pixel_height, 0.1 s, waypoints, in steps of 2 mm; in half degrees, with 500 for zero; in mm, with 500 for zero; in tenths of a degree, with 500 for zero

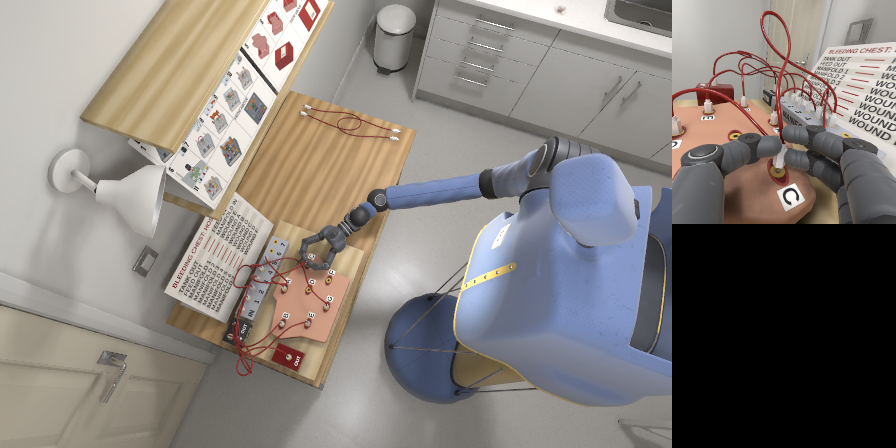R -121 1539 477, -77 17 -62, -64 -8 77, 0, tips 0 -14 159, 15 7 161, -15 11 161. Base. Camera 2438, 0 93 38, 100 0 0

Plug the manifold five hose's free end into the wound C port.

R305261450501500500499t500508495i500493496m500492496 B500500500
